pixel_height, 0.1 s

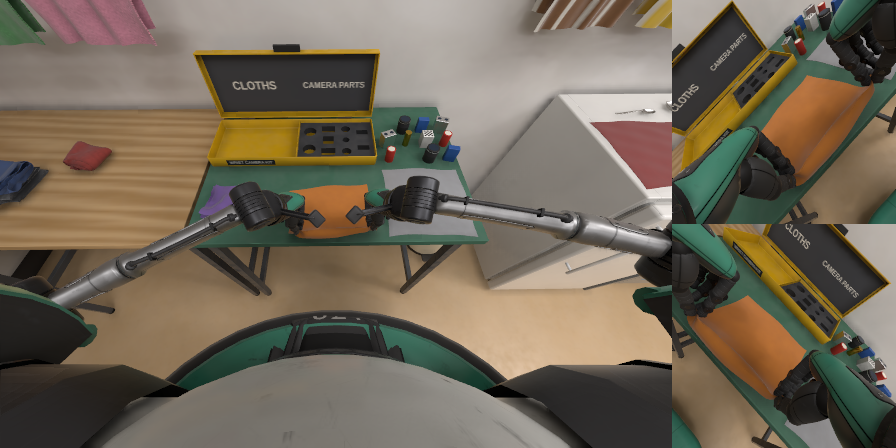R 92 496 287, 0 99 -11, -26 10 96, 0, tips 15 39 124, 20 49 125, 5 49 125, -13 47 122, -28 49 109. L -99 505 285, -1 100 -10, -22 -10 -97, 0, tips 14 -34 126, 21 -47 124, 8 -47 126, -13 -47 122, -27 -49 109. Base. Head 0 57. Camera 567, 0 87 50, 100 0 0

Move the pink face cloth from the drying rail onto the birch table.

R371216081494499500500t504528487i499483492m500494497r500501500l500501500 L296220068494499500500t504464484i498515493m498509495r500500500l500500500
